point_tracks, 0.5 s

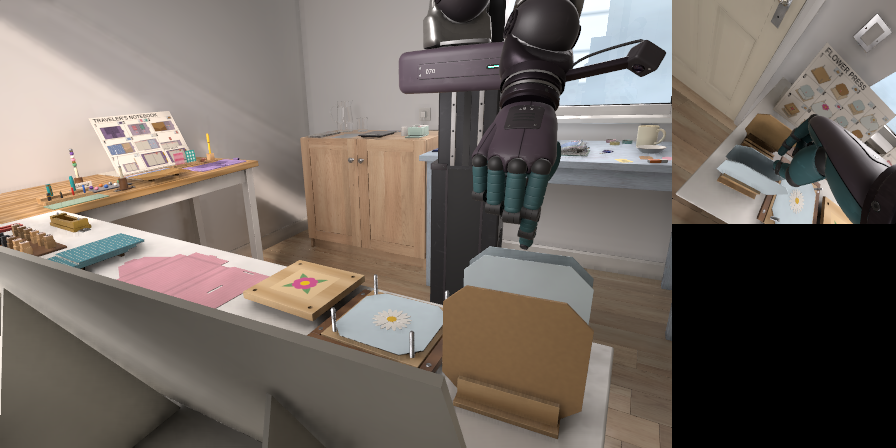R 205 9 445, 6 95 31, -51 30 -81, 1, tips 15 35 124, 16 59 125, 6 44 74, -10 41 66, -21 39 59. Base. Camera 331, -6 -95 -31
0: (535.9, 116.6, 0.407)
1: (527.1, 228.4, 0.453)
2: (524.4, 234.7, 0.436)
3: (0.015, 0.035, 0.124)
4: (0.016, 0.059, 0.125)
5: (0.006, 0.044, 0.074)
6: (-0.010, 0.041, 0.066)
7: (-0.021, 0.039, 0.059)
base: (0.000, 0.000, 0.000)

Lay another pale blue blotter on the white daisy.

0: (536.9, 117.8, 0.407)
1: (528.4, 229.5, 0.453)
2: (525.7, 236.0, 0.436)
4: (0.016, 0.059, 0.126)
6: (-0.010, 0.041, 0.065)
